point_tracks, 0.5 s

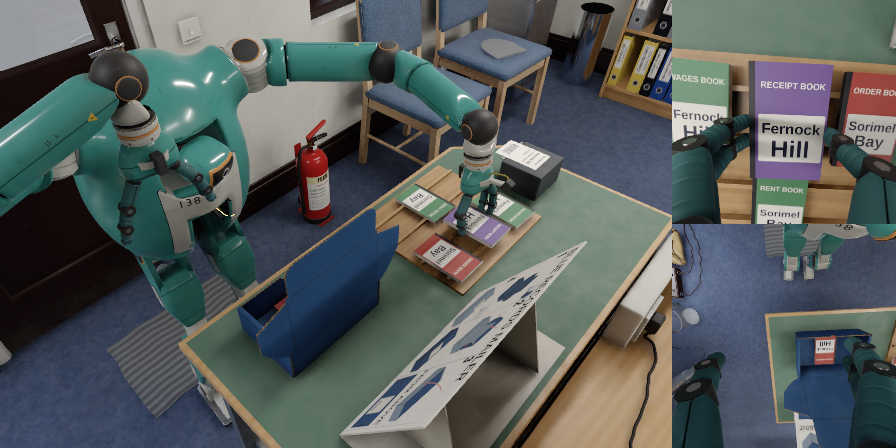R -274 -19 814, 4 73 69, 71 -51 49, 126, tips 0 -75 146, 12 74 147, -12 74 147. L 319 -13 1147, 13 78 61, -70 51 -50, 76, tips 0 51 145, 12 -43 147, -12 -43 147. Base. Camera 847, -4 -73 -69
0: (145.0, 150.4, 0.732)
1: (126.2, 234.3, 0.778)
2: (204.6, 190.0, 0.850)
3: (0.000, -0.075, 0.146)
4: (0.012, 0.074, 0.147)
5: (-0.012, 0.074, 0.147)
10: (476.1, 173.7, 1.073)
11: (462.0, 228.4, 1.123)
12: (485.3, 207.1, 1.171)
13: (0.000, 0.051, 0.145)
14: (0.012, -0.043, 0.147)
15: (-0.012, -0.043, 0.147)
base: (0.000, 0.000, 0.000)

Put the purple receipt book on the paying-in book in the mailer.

0: (144.7, 150.4, 0.732)
1: (126.0, 234.3, 0.778)
2: (204.4, 190.0, 0.850)
10: (435.2, 159.4, 1.035)
11: (424.2, 214.9, 1.089)
12: (446.3, 196.8, 1.130)
13: (0.000, 0.032, 0.144)
14: (0.012, -0.027, 0.145)
15: (-0.012, -0.028, 0.145)
